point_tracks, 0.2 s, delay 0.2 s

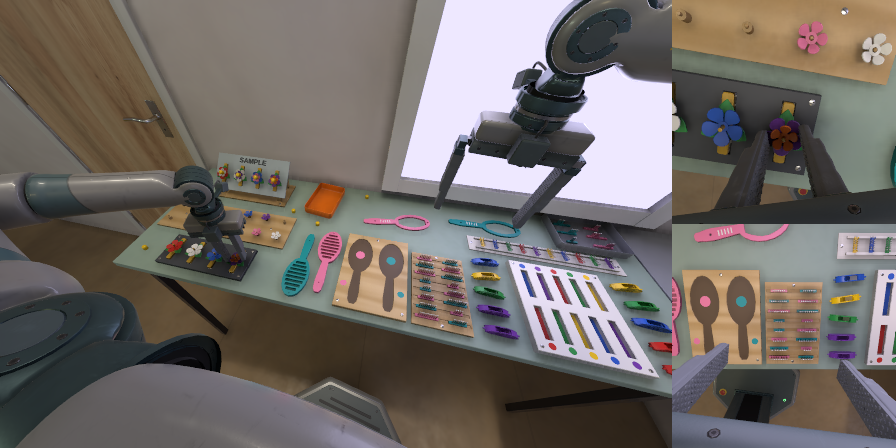R 268 -26 425, 0 68 74, 93 27 -25, 128. L -302 95 670, 0 68 74, 100 -7 6, 36. Base. Camera 591, 0 -67 -74
0: (513.7, 151.4, 0.336)
1: (435.9, 199.7, 0.443)
2: (521.0, 219.4, 0.406)
10: (218.5, 228.3, 0.582)
11: (243.5, 254.1, 0.672)
12: (224.4, 255.5, 0.668)
base: (0.000, 0.000, 0.000)

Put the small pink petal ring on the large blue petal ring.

0: (513.8, 151.4, 0.336)
1: (435.9, 199.6, 0.443)
2: (520.9, 219.4, 0.406)
10: (221.2, 217.0, 0.581)
11: (245.9, 244.4, 0.670)
12: (226.9, 245.1, 0.669)
